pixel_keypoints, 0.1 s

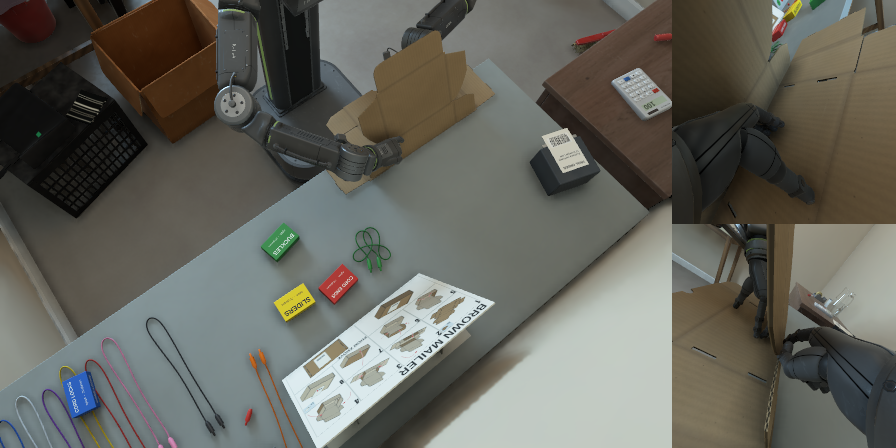R 134 -183 1248, 12 9 99, 87 -50 -6, 0, tips 27 65 80, 24 92 102, 5 34 53, -8 31 50, -18 31 46. L 192 -307 1329, -1 37 93, 4 -93 37, 81, tips 13 11 103, 18 -87 105, 3 -91 105, -10 -90 102, -24 -88 85. Base. Camera 1939, 1 -33 -94

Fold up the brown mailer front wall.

R550382499547399500554393500t500500501i500500500m500500501r500500500l500500500 L573298504566315504567360504t499499500i500499499m500502501r500500500l500500500 B500500500
